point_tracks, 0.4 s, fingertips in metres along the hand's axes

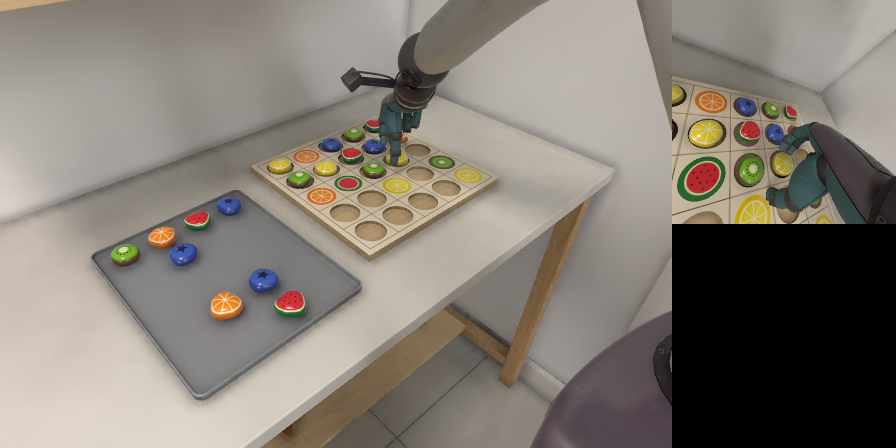R 103 -142 895, 0 78 63, -7 -63 78, 56, tips 15 11 124, 24 82 125, 6 82 126, -10 41 60, -22 40 54. Camera 1256, 0 -78 -62
0: (395.3, 85.5, 0.820)
1: (393.3, 157.6, 0.866)
2: (387.0, 137.1, 0.925)
3 thumb: (0.015, 0.011, 0.124)
4 index: (0.024, 0.082, 0.125)
5 middle: (0.006, 0.082, 0.126)
6 ring: (-0.010, 0.041, 0.060)
7 little: (-0.022, 0.040, 0.054)

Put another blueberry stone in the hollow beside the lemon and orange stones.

0: (366.2, 101.3, 0.754)
1: (373.4, 177.1, 0.803)
2: (353.7, 155.8, 0.856)
3 thumb: (0.015, 0.012, 0.124)
4 index: (0.024, 0.082, 0.126)
5 middle: (0.006, 0.083, 0.125)
6 ring: (-0.010, 0.041, 0.063)
7 little: (-0.022, 0.040, 0.058)
